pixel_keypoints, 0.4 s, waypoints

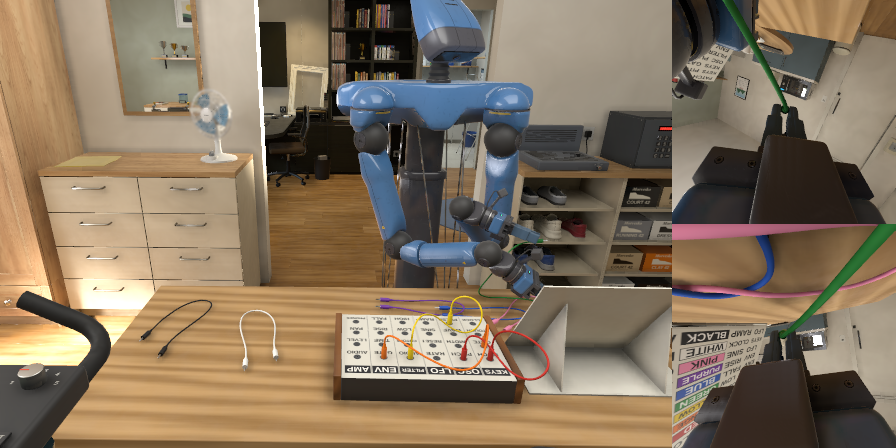R 607 215 1201, 80 59 -12, 37 -32 87, 10. L 577 39 1272, 85 40 -34, 44 -19 88, 10. Base. Camera 1469, 1 -94 -35

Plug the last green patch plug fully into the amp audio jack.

R683556489720598492720593485 L658475489698499485698500492 B500500500
